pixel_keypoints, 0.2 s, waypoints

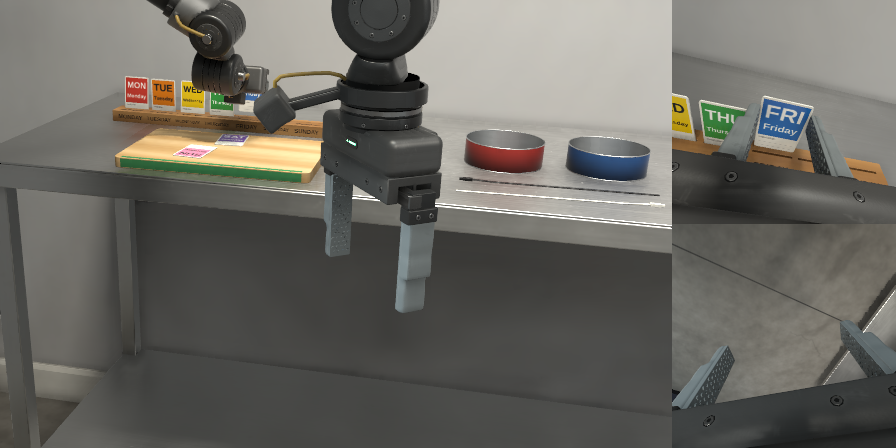R 29 35 688, -4 94 34, -45 -32 83, 110. L -168 -273 1636, 16 -7 98, 98 10 -15, 49. Base. Camera 400, 4 -94 -34

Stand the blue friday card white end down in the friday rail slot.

R543348500 L396284501427294501400291500 B500500500
